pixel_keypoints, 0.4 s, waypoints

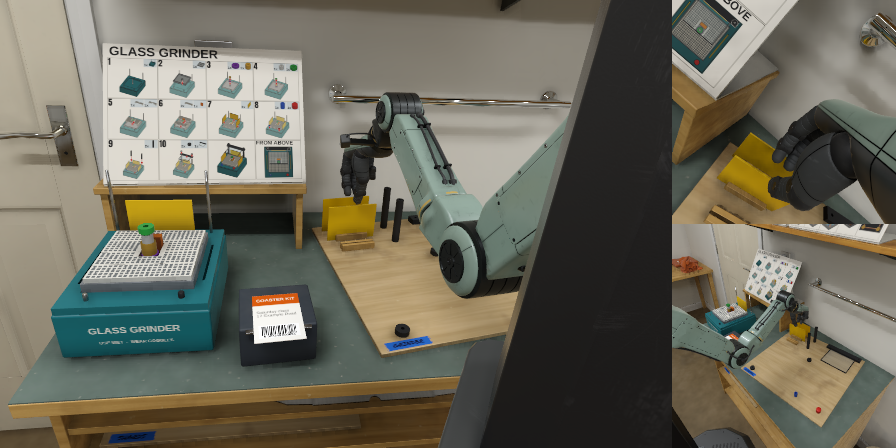R 45 -73 1009, -8 85 52, -28 -52 80, 18, tips 19 37 149, 31 74 150, 9 75 150, -13 49 80. Base. Camera 509, 5 -90 -44

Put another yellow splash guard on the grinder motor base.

R522404516520480513513466518t500501500r500500500 B500500500
